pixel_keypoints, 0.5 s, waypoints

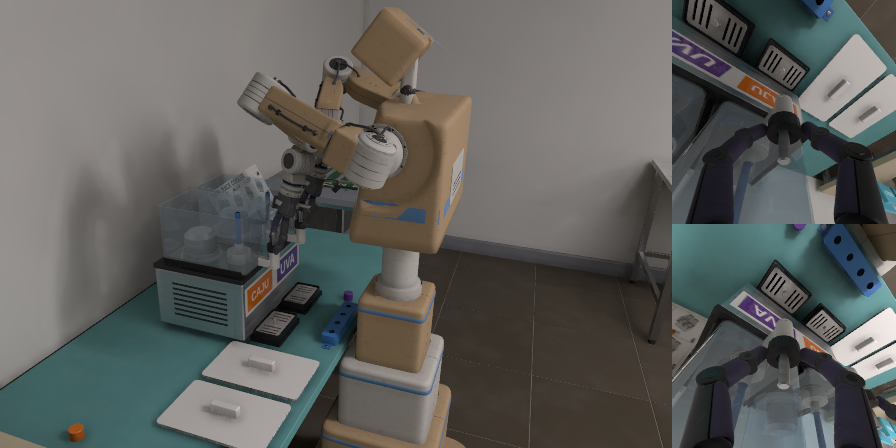R -103 -7 1623, -29 92 27, 30 36 -88, 35, tips 0 -26 145, 0 25 146. L -165 56 1462, -29 92 28, 30 36 -88, 38, tips 0 28 146, 0 -27 147. Base. Camera 868, 3 -93 -37

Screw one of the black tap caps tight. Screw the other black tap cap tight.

R472444480469493492460498506t500517495i500475492 L445475477432533508443527490t500481494i500528489 B500500500
